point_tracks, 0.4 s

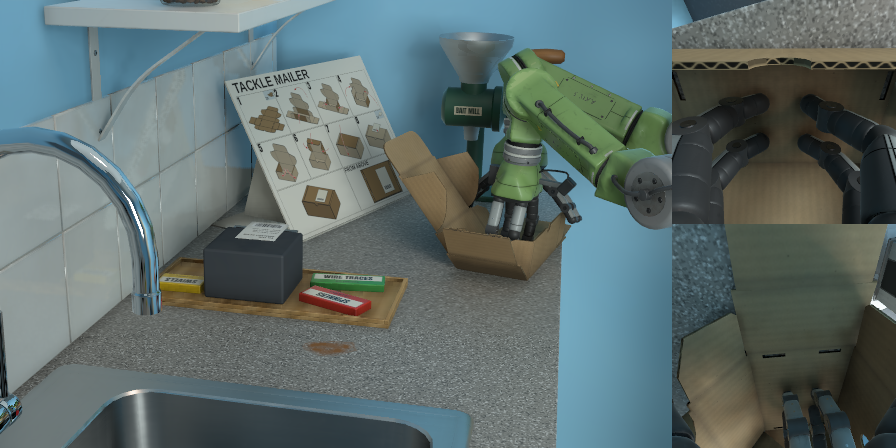R 316 -5 1695, -3 99 10, 89 7 -45, 126, tips 18 -99 129, 18 99 131, -18 101 130, -18 -99 131. L 285 40 1592, -7 94 33, -47 26 -84, 23, tips 19 20 146, 18 -19 146, -18 -20 146, -18 20 146. Base. Camera 532, 1 -95 -30
0: (518.9, 151.1, 1.682)
1: (475.9, 217.1, 1.728)
2: (557.3, 222.8, 1.662)
3: (0.018, -0.099, 0.129)
4: (0.018, 0.099, 0.131)
5: (-0.018, 0.101, 0.130)
6: (-0.018, -0.099, 0.131)
10: (517.9, 177.4, 1.553)
11: (504.0, 251.0, 1.574)
12: (512.4, 243.7, 1.611)
13: (0.019, 0.020, 0.146)
14: (0.018, -0.019, 0.146)
15: (-0.018, -0.020, 0.146)
16: (-0.018, 0.020, 0.146)
base: (0.000, 0.000, 0.000)

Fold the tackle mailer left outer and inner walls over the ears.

0: (529.7, 148.0, 1.672)
1: (481.6, 211.4, 1.719)
2: (563.5, 222.4, 1.656)
3: (0.018, -0.093, 0.133)
4: (0.018, 0.091, 0.136)
5: (-0.018, 0.092, 0.136)
6: (-0.018, -0.092, 0.136)
10: (518.1, 183.5, 1.555)
11: (502.8, 257.9, 1.571)
12: (513.3, 248.6, 1.617)
13: (0.018, 0.022, 0.148)
14: (0.018, -0.028, 0.149)
